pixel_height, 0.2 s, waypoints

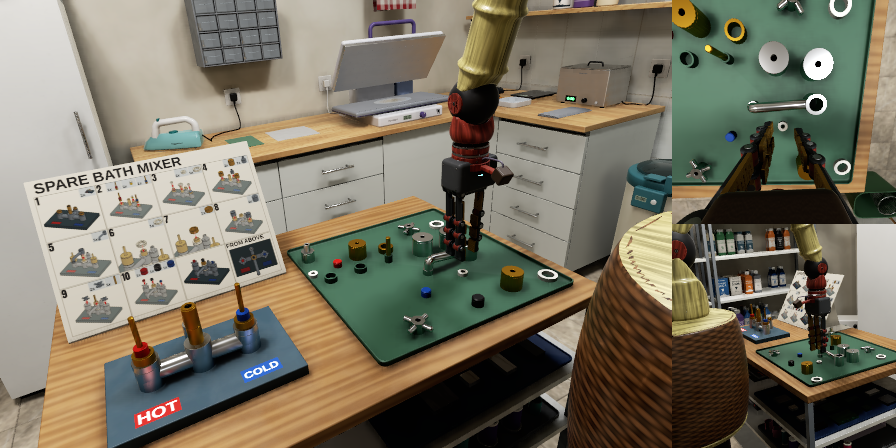R 223 414 748, 0 100 0, 88 0 47, 33. Base. Camera 486, -3 42 91, 100 7 0

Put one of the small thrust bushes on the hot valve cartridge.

R463250059 B500500500
